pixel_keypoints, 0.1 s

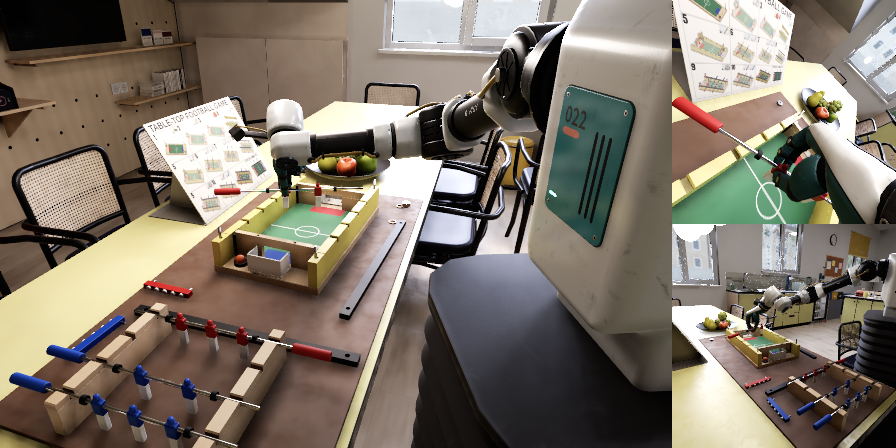R -124 -85 1057, -1 87 50, -6 -50 87, 6, tips 15 35 124, 24 56 125, 6 56 126, -10 43 56, -22 41 51. Base. Camera 1286, 0 -90 -45

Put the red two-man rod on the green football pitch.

R459370548460441550462436543t500516494i499492497m499492496r500500500l501499501 B500500500
